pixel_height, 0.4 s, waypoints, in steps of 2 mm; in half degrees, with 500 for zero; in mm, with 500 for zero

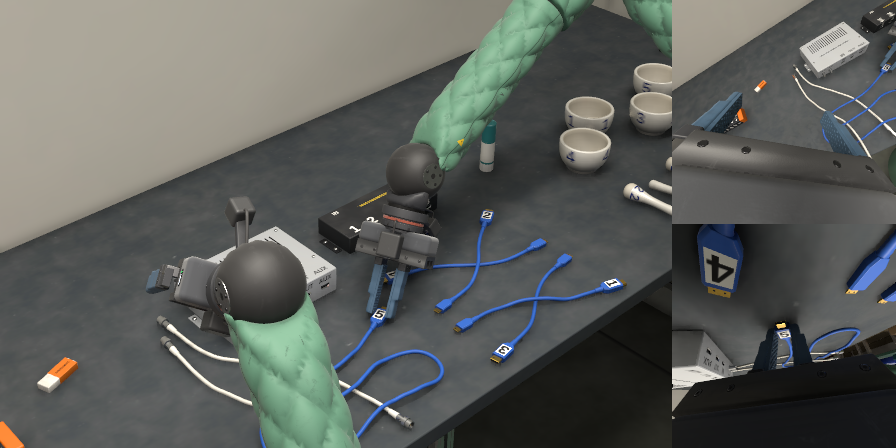R 57 1057 1305, -25 82 -52, 90 0 -43, 19. L -160 799 1007, -38 62 69, 89 43 10, 110. Camera 1875, -1 57 82, 100 1 0

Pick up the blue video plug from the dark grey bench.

R381297419500501500481 L206295538502502501460
